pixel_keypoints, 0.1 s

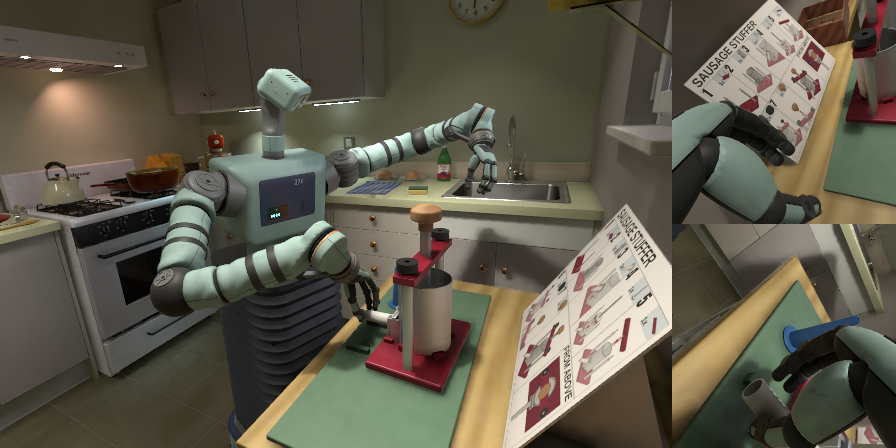R 63 183 770, 26 95 15, 53 -27 80, 35, tips 12 15 104, 18 63 106, 3 63 105. L 352 -93 920, -27 95 18, -27 -25 93, 39, tips 13 -13 104, 18 -65 106, 4 -65 105. Base. Camera 448, -6 -96 -28

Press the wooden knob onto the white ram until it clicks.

R514548501523635504533620498t500500500i500501500m500500500 L653375500629441504645447496t500500500i500499500m500499500 B500500500
